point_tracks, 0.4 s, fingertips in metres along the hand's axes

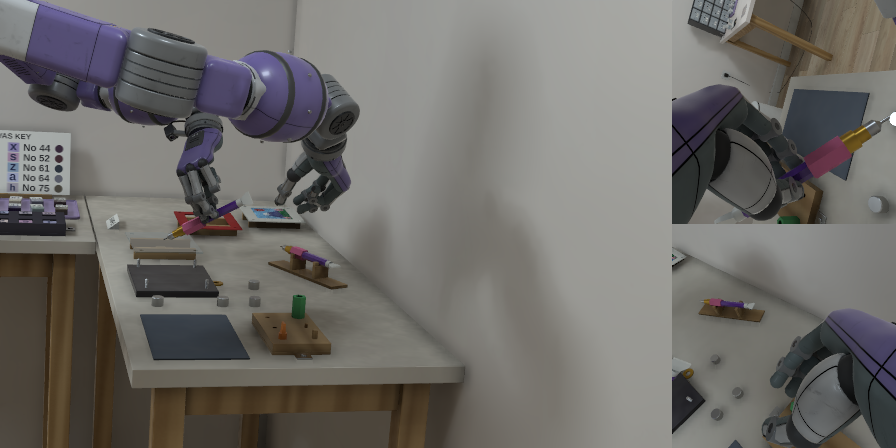R -66 -37 1718, -63 62 48, 69 16 71, 26, tips 14 26 125, 24 67 126, 6 67 125, -10 40 66. L -208 -21 1868, 37 93 3, 30 -15 94, 7, tips 17 -36 123, 26 -58 126, 7 -57 125, -10 -42 56. Base. Camera 528, 8 -98 -20
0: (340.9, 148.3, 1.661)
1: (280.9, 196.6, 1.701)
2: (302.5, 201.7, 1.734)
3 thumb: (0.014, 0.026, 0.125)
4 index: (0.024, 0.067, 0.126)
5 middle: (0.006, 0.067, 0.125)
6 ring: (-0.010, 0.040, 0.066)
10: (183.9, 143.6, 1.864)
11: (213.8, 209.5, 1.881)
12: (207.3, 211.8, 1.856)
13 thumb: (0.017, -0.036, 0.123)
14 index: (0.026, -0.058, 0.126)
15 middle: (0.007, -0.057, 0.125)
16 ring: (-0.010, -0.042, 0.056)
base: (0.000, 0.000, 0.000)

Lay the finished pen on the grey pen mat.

0: (356.3, 146.1, 1.594)
1: (303.4, 209.2, 1.627)
2: (326.6, 212.6, 1.659)
4 index: (0.023, 0.068, 0.125)
6 ring: (-0.010, 0.040, 0.065)
10: (187.1, 165.8, 1.794)
11: (204.4, 236.8, 1.824)
12: (206.9, 238.1, 1.805)
13 thumb: (0.023, -0.079, 0.095)
14 index: (0.018, -0.032, 0.112)
15 middle: (0.004, -0.033, 0.110)
